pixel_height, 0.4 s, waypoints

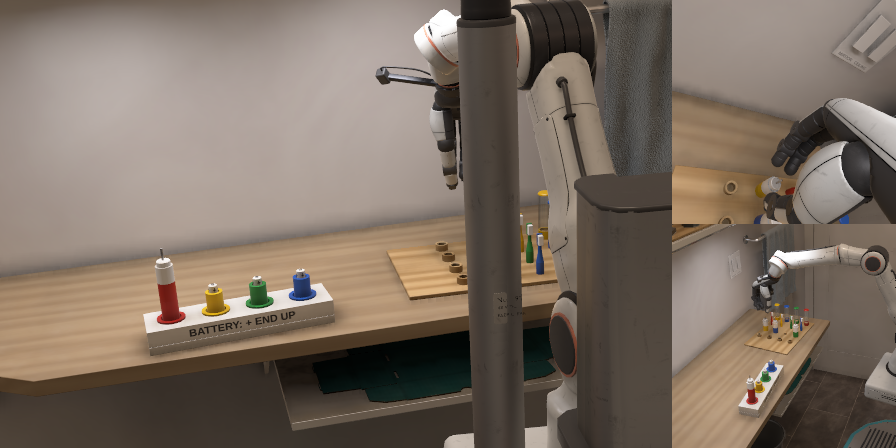R 180 479 1689, 0 100 -2, 30 2 95, 35, tips 21 38 176, 33 94 178, 9 95 178, -14 57 94, -31 55 84. Camera 639, -3 31 95, 100 8 0

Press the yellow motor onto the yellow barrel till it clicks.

R474187123501509500501t500500500i500500500m500500500r500500500l501500500
